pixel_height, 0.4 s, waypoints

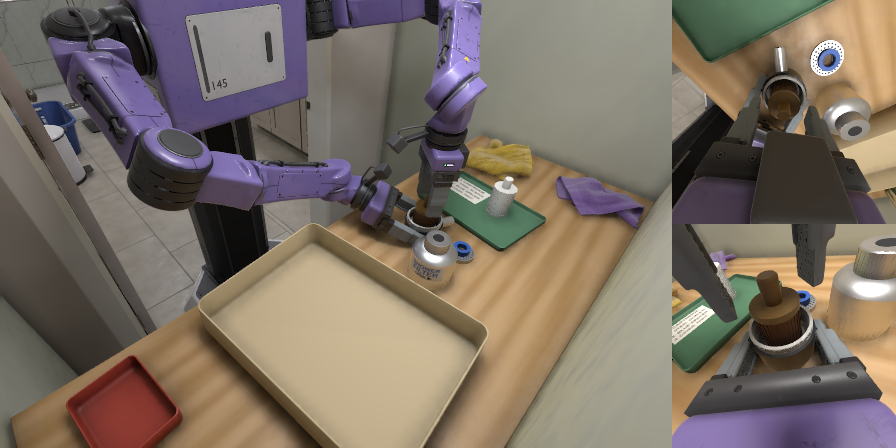R 189 489 558, 89 36 -28, -30 0 -95, 77. L 192 416 557, 0 100 1, 5 1 -100, 64. Camera 511, 1 66 75, 100 -2 0

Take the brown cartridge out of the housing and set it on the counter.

R420225023500500501491 L426207072499500501500
